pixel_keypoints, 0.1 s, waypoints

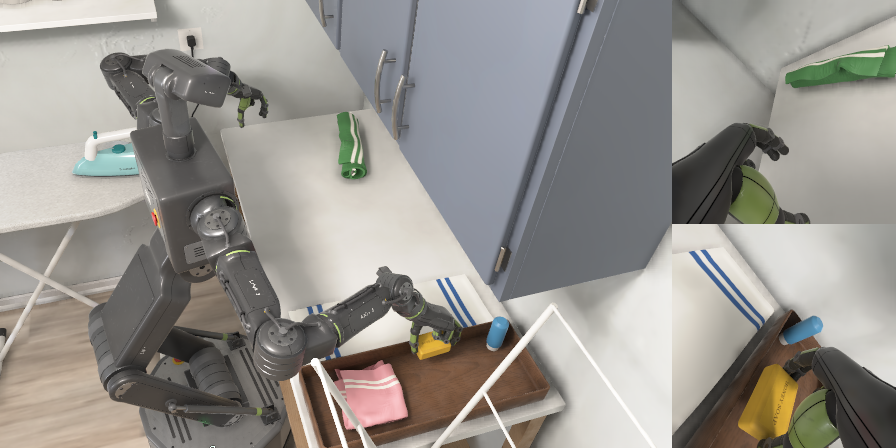R 225 279 1394, 5 87 49, 95 -20 26, 75, tips 15 3 124, 24 93 125, 7 93 126, -10 42 56, -22 42 51. L -263 -333 1888, -4 73 68, -68 48 -56, 71, tips 15 -4 124, 23 -89 126, 7 -90 125, -10 -40 66, -21 -39 59. Base. Camera 1228, 4 -73 -68

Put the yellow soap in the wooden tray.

R593644521575709522607698517t501516500i499491500m500492500r500499501l500500500 L414291500404351499428332502t500501499i500500500r500499500l500500500 B500500500
